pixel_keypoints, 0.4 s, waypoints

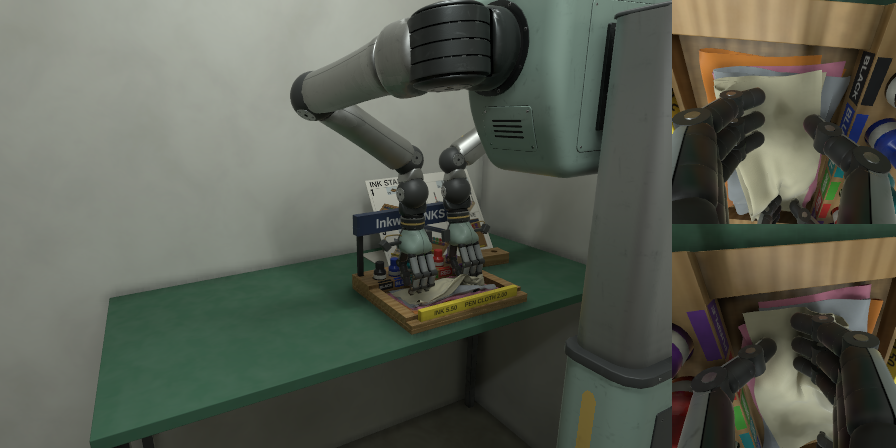R 351 139 1166, 12 99 8, 41 3 -91, 13, tips 0 -16 145, 23 15 147, 0 14 146, -23 15 147. L 196 151 1078, 5 97 23, -41 -19 89, 35, tips 0 27 145, 23 -25 147, 0 -26 147, -23 -26 146. Base. Camera 490, -3 -96 -26

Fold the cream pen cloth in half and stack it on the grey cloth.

R622511499621575504631578498t500499500i500501500m500500500r500500500 L576519499568581503583592497t500501500i500500500m500500500r500501500 B500499500
